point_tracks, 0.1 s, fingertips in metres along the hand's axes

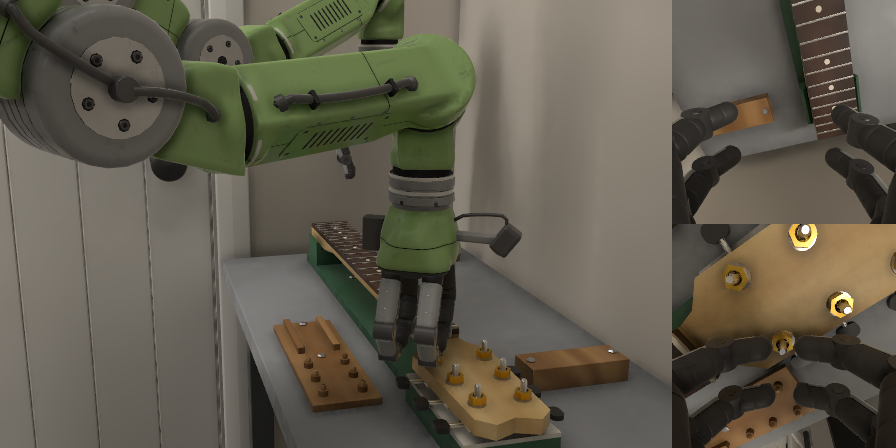R 76 126 760, 0 97 24, -30 23 -93, 14, tips 19 -15 131, 18 15 131, -18 14 130, -18 -14 130. L 62 -82 1178, 0 97 25, -100 -1 3, 66, tips 19 41 146, 18 -41 146, -18 -41 146, -18 41 146. Base. Camera 1222, 0 -97 -24
0: (418.9, 233.7, 0.731)
1: (418.7, 349.1, 0.776)
2: (411.3, 363.0, 0.744)
3 thumb: (0.019, -0.015, 0.131)
4 index: (0.018, 0.015, 0.131)
5 middle: (-0.018, 0.014, 0.130)
6 ring: (-0.018, -0.014, 0.130)
10: (377.9, 84.5, 1.148)
11: (347.9, 166.9, 1.179)
12: (406.3, 167.2, 1.176)
13 thumb: (0.019, 0.041, 0.146)
14 index: (0.018, -0.041, 0.146)
15 middle: (-0.018, -0.041, 0.146)
16 ring: (-0.018, 0.041, 0.146)
base: (0.000, 0.000, 0.000)

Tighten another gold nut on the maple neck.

0: (418.9, 232.6, 0.729)
1: (416.5, 348.3, 0.774)
2: (413.6, 362.5, 0.742)
3 thumb: (0.019, -0.016, 0.130)
4 index: (0.018, 0.015, 0.130)
6 ring: (-0.018, -0.015, 0.130)
10: (378.1, 84.5, 1.148)
11: (347.7, 166.9, 1.179)
12: (406.6, 167.2, 1.176)
14 index: (0.018, -0.042, 0.146)
15 middle: (-0.018, -0.042, 0.146)
16 ring: (-0.018, 0.042, 0.146)
